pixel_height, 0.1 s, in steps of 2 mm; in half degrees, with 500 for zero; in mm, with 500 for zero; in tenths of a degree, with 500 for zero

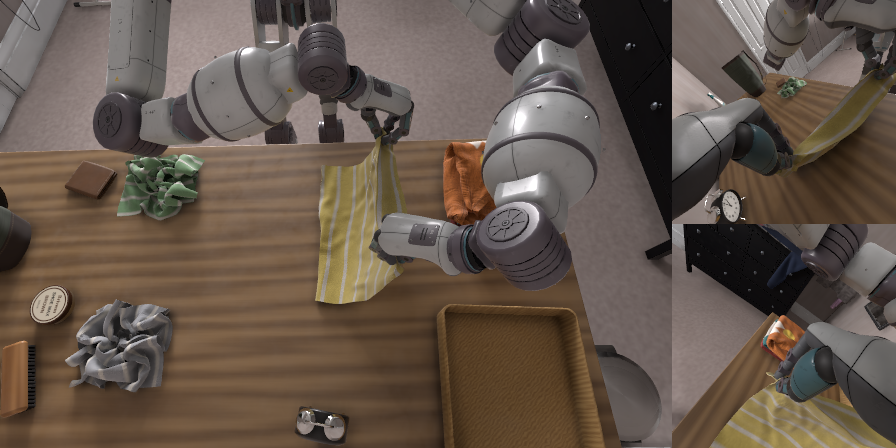R 67 664 518, 0 100 0, 100 0 2, 0, tips 21 47 153, 31 64 155, 3 60 154. L 72 632 223, -11 99 5, 94 11 -31, 0, tips 21 -48 154, 30 -63 154, 11 -63 156. Base. Camera 1641, -5 91 41, 100 6 0

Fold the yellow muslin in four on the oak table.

R383123501500500500500t506539482i497471486m503490494 L395248519501500503500t505459480i498522488m496515492 B500500500
